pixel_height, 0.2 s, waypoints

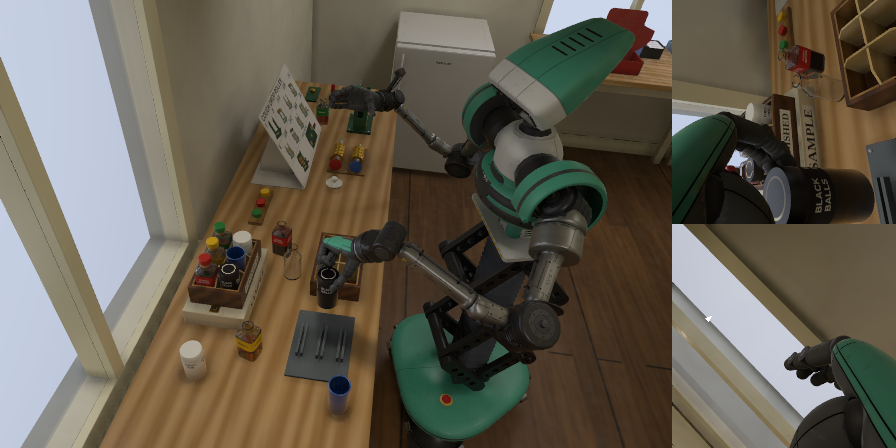R 88 676 1298, -21 -10 -97, -92 -31 23, 96, tips 15 -12 123, 21 106 124, 4 106 125, -13 107 122, -28 104 102. L 29 837 778, -43 88 -18, 36 -1 -93, 44, tips 15 -16 124, 24 -74 126, 6 -75 126, -10 -42 56, -22 -41 51. Base. Camera 1061, 3 66 75, 100 -5 0

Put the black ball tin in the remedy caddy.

R353103385 L337256233501506500485t501484498i499508499m500508498r500498499l500500500
